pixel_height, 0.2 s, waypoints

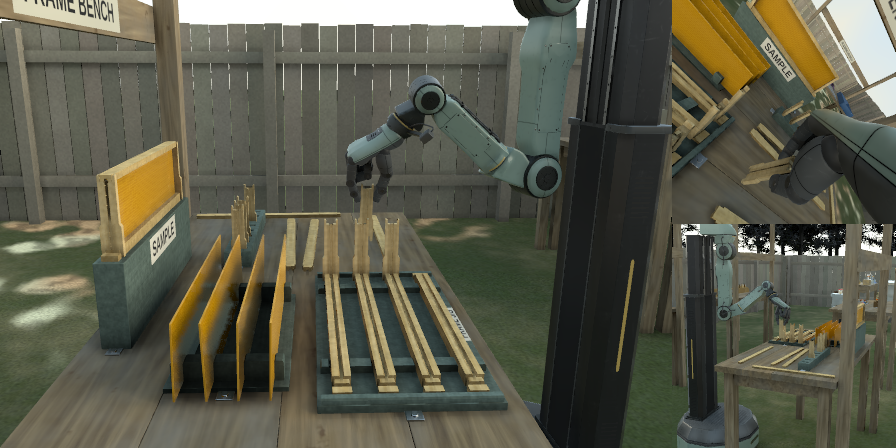R 69 277 1312, -2 97 25, -100 -1 -4, 12, tips 21 32 148, 21 74 150, 8 54 76, -13 52 68. Base. Camera 440, 0 26 97, 100 0 0

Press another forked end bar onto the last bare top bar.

R393201164499500499488t501519495i503482494m500500500r500499500 B500500500
